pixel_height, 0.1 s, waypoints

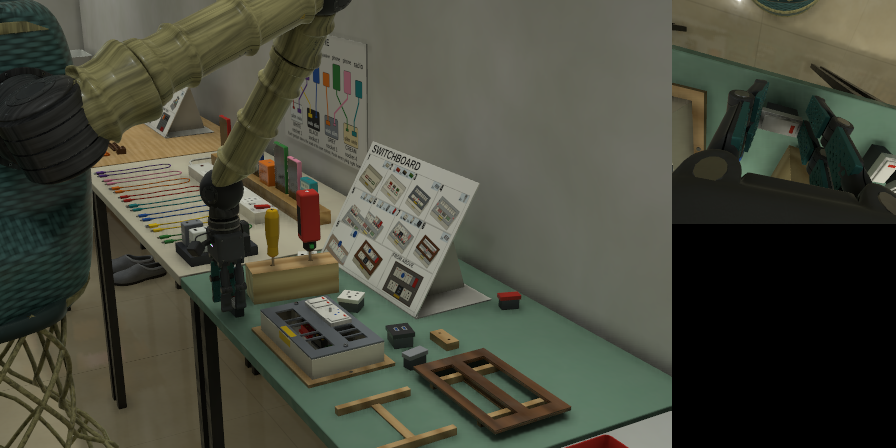R -234 747 1735, 1 100 0, -43 0 90, 44. Base. Camera 789, -1 32 95, 100 2 0

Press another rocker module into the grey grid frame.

R231279081499512501490 B500500500
